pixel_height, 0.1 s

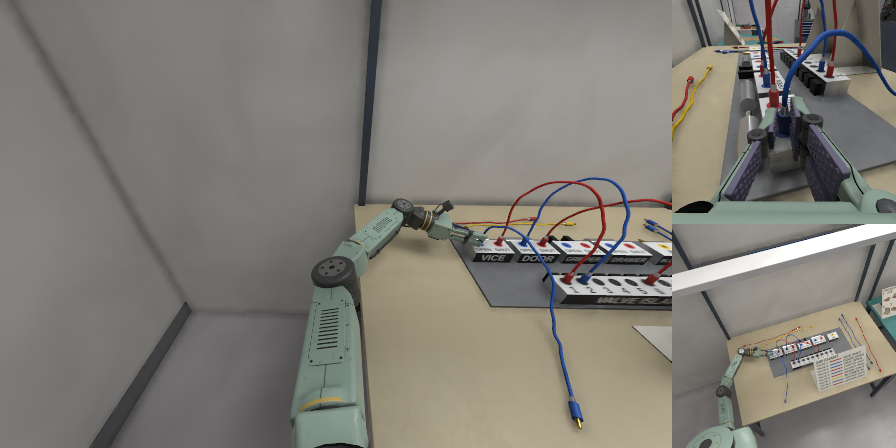R 438 443 573, 94 20 -26, -27 0 -96, 13. Base. Camera 516, 0 57 82, 100 0 0

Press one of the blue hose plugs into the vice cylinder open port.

R477236072501500504510 B500500500
